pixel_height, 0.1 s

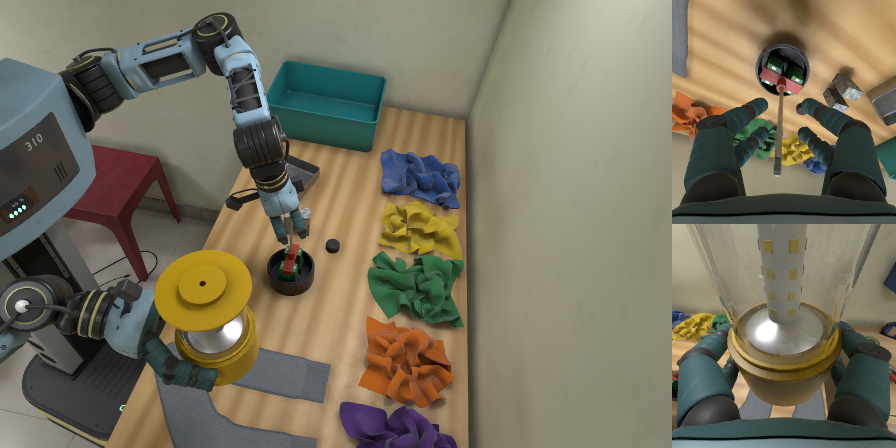R -121 569 280, 96 26 -5, -5 1 -100, 97, tips 18 -56 131, 19 58 131, -19 57 132, -19 -56 132. L -40 679 577, 22 97 6, -30 1 96, 34, tips 19 26 131, 19 -24 131, -19 -25 130, -19 24 131. Base. Camera 847, 6 75 66, 100 -8 0

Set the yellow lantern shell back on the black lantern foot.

R235290283500487500485t500535500i501453498m501458498r501542498 L317218169496451506504t500502500i500497501m500498501r500503501 B500500500
